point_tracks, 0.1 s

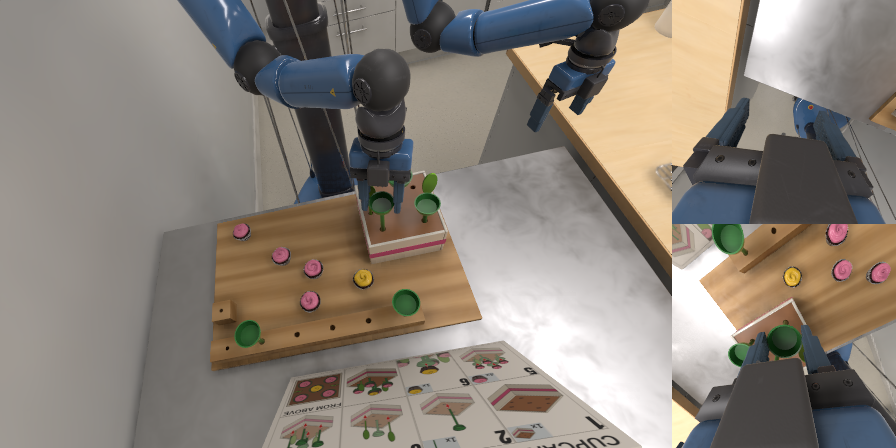R 83 -39 591, 11 67 74, -97 -9 22, 48. L 474 -234 698, 15 50 86, -93 38 -6, 94. Base. Camera 697, -15 -50 -86
0: (380.3, 146.0, 0.502)
1: (399.3, 202.9, 0.583)
2: (362.1, 200.0, 0.598)
10: (583.6, 63.1, 0.595)
11: (531.6, 123.7, 0.695)
12: (578.6, 104.9, 0.701)
base: (0.000, 0.000, 0.000)

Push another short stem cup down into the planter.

0: (380.7, 157.0, 0.524)
1: (398.3, 210.4, 0.605)
2: (364.0, 207.5, 0.620)
10: (583.5, 63.1, 0.595)
11: (531.6, 123.8, 0.694)
12: (578.5, 104.9, 0.701)
